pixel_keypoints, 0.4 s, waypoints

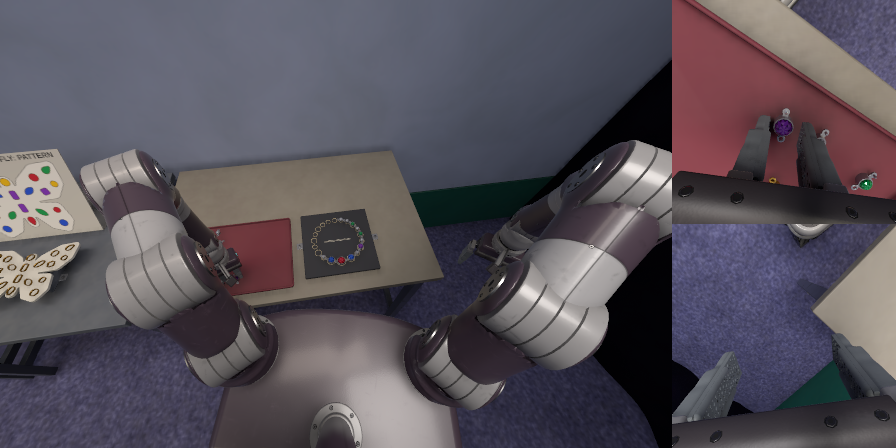R 417 123 701, 0 55 83, -87 -41 27, 94. L -336 172 795, 1 56 83, -86 42 -28, 30. Base. Camera 790, 0 -55 -83

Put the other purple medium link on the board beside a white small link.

R666532500 L384556514
